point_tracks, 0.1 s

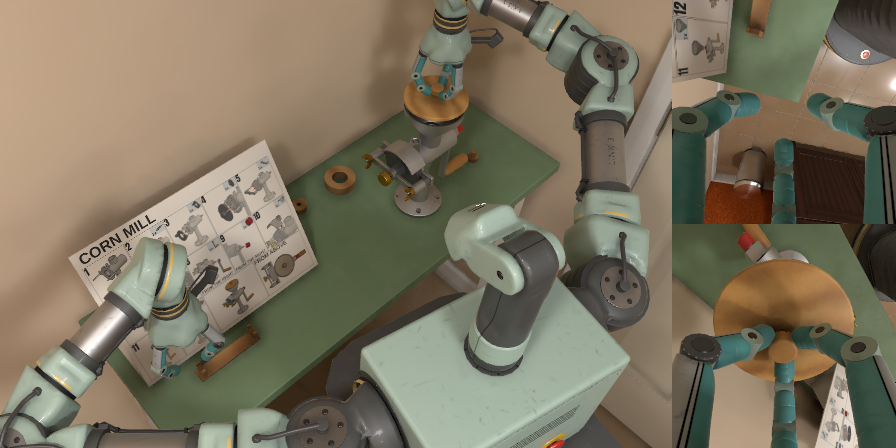R 198 -262 1352, -1 60 80, -47 70 -53, 18, tips 0 -17 146, 13 8 145, -16 10 146. L -240 209 1128, 0 62 78, 100 2 -2, 45, tips 0 30 146, 26 -15 147, -26 -15 147. Base. Camera 1227, 0 -62 -79
0: (446.1, 37.1, 1.256)
1: (441.3, 81.7, 1.362)
2: (433.6, 93.5, 1.342)
3: (0.000, -0.017, 0.146)
4: (0.013, 0.008, 0.145)
5: (-0.016, 0.010, 0.146)
10: (172.2, 313.6, 1.034)
11: (206.0, 352.8, 1.127)
12: (166.3, 351.7, 1.129)
13: (0.000, 0.030, 0.146)
14: (0.026, -0.015, 0.147)
15: (-0.026, -0.015, 0.147)
base: (0.000, 0.000, 0.000)

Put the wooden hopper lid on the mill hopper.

0: (446.2, 40.9, 1.261)
1: (440.6, 85.0, 1.367)
2: (433.4, 96.4, 1.347)
3: (0.000, 0.009, 0.130)
4: (-0.018, -0.009, 0.121)
5: (0.017, -0.010, 0.120)
10: (172.1, 313.7, 1.034)
11: (205.9, 352.9, 1.127)
12: (166.1, 351.8, 1.129)
14: (0.027, -0.016, 0.147)
15: (-0.026, -0.016, 0.147)
